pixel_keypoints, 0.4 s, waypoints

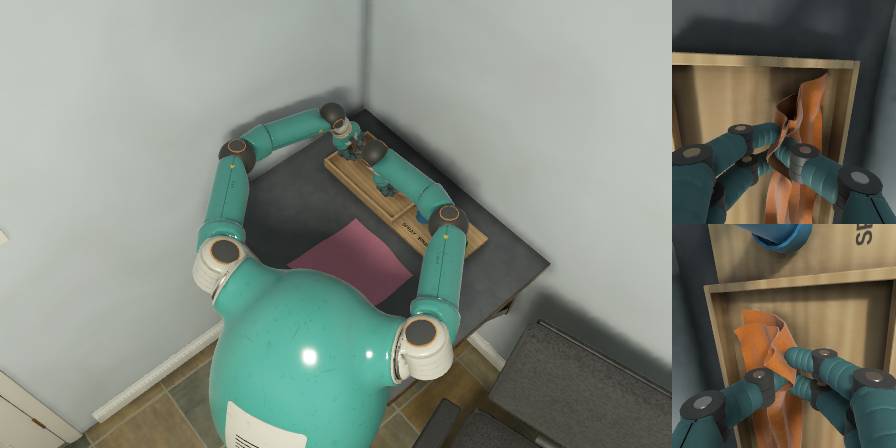R 175 -113 1843, 32 29 90, -71 71 2, 0, tips 0 -3 144, 12 9 144, -12 8 146. L 65 -224 1918, 32 29 90, 70 -71 -2, 0, tips 0 1 144, 12 -11 145, -12 -9 147. Base. Camera 1550, -2 -55 -83

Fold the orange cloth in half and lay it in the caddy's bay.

R545427508554451507549458506t500517490i500490495m500485493 L505374507517399507512406506t500482489i500513494m500519491 B500500500
